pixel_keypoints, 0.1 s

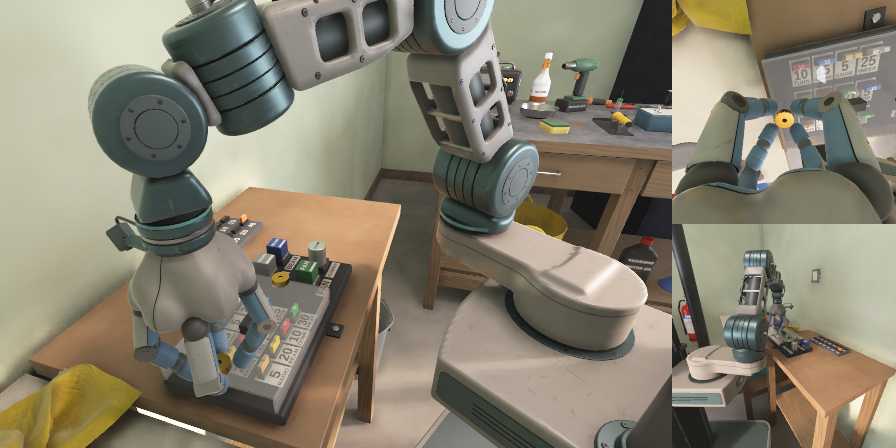R -131 150 382, 2 87 50, 96 -16 24, 31, tips 0 -25 157, 25 0 157, 0 25 158, -25 0 157. Base. Camera 387, -2 -87 -50

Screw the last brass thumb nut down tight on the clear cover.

R356572500355712497406691503t500501500i500500500m500500500r500500500 B500500500
